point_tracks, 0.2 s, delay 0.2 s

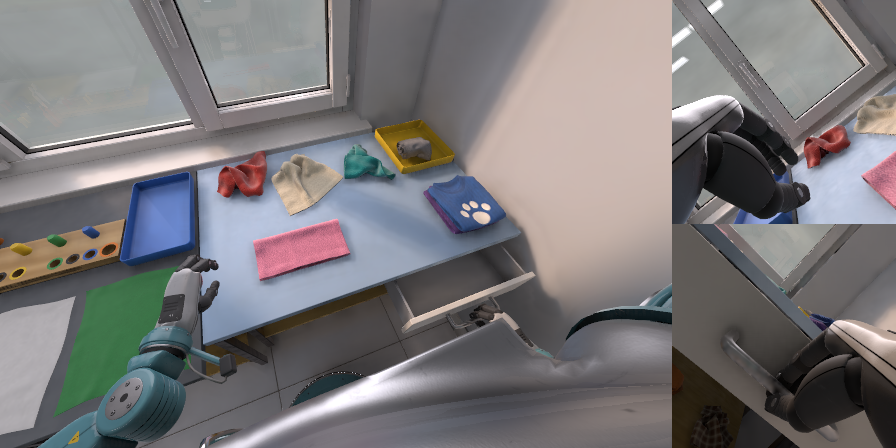R 378 254 657, -19 6 98, -28 -96 0, 0, tips 16 42 123, 20 52 124, 5 49 123. L -249 106 490, -4 -7 100, 17 98 8, 20, tips 15 -29 124, 21 -64 125, 4 -64 125. Base. Head -20 54. Camera 1307, 0 -58 -81
0: (515.4, 334.2, 0.540)
1: (475.8, 320.4, 0.657)
2: (473.7, 313.3, 0.657)
3: (0.016, 0.042, 0.123)
4: (0.020, 0.052, 0.124)
5: (0.005, 0.049, 0.123)
10: (174.5, 298.4, 0.370)
11: (213.5, 285.2, 0.491)
12: (209.2, 265.9, 0.488)
13: (0.015, -0.029, 0.124)
14: (0.021, -0.064, 0.125)
15: (0.004, -0.064, 0.125)
base: (0.000, 0.000, 0.000)
head: (-0.351, 0.951)

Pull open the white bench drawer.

0: (529.1, 350.5, 0.516)
1: (486.6, 335.5, 0.634)
2: (484.0, 328.0, 0.635)
3: (0.018, 0.065, 0.111)
4: (0.020, 0.035, 0.116)
5: (0.005, 0.043, 0.121)
10: (174.3, 298.6, 0.370)
11: (213.5, 285.4, 0.491)
12: (209.1, 266.0, 0.488)
13: (0.015, -0.029, 0.125)
15: (0.004, -0.065, 0.125)
